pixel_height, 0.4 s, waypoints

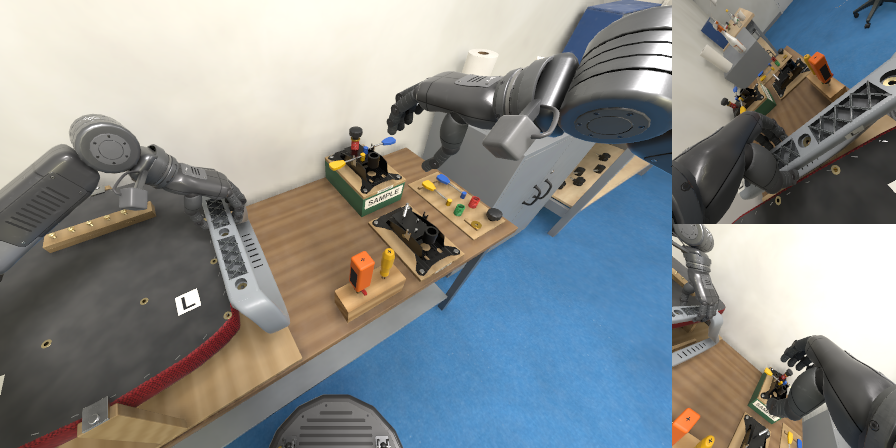R 115 215 351, -19 91 37, -58 -40 70, 61, tips 15 9 124, 21 84 125, 4 84 125, -13 85 122, -28 86 109. L -238 402 367, -8 100 2, -88 -6 -46, 44, tips 14 -17 124, 21 -75 126, 4 -76 126, -13 -76 122, -27 -73 110. Base. Head 0 48. Camera 716, 0 75 66, 100 0 0

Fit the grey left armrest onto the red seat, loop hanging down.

R484135527474482482501t500499500i500499500m500499500r500499500l500500500 L204234295500500499486t502467491i500519496m500510497r501506498l500500500 B500500500 E501499
